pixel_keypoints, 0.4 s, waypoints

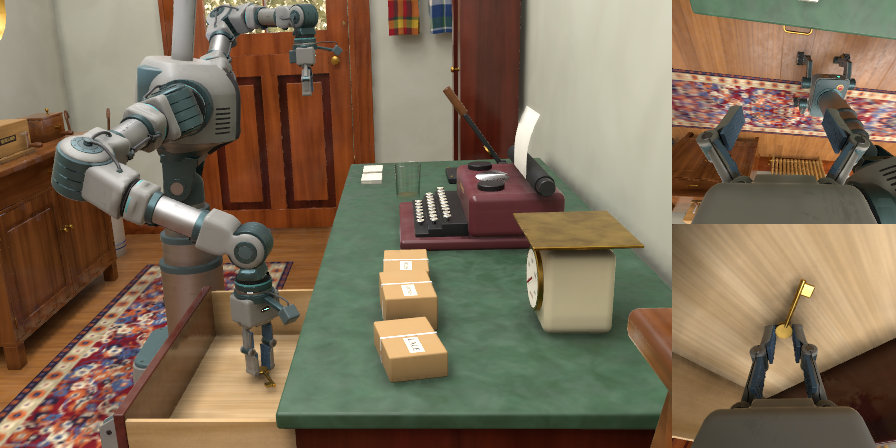R -134 245 1237, 4 96 29, -69 23 -68, 21. L -81 -380 2052, 5 96 28, -2 29 -96, 96. Base. Camera 1229, -5 -96 -28

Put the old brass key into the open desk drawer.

R419612502429703496420709507 L469242500470308500473302500
